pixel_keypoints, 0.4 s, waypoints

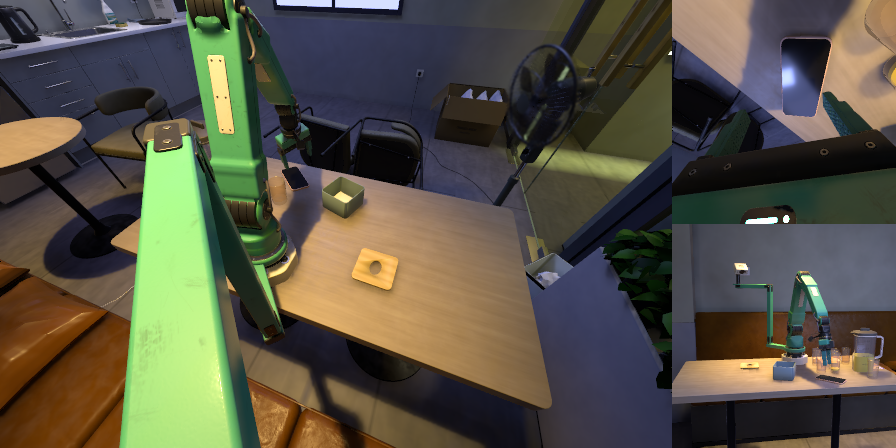R -145 -248 907, 3 49 87, -77 57 -29, 96. Camera 1307, 0 -69 -73

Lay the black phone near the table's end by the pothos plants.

R450368528469400517442415524
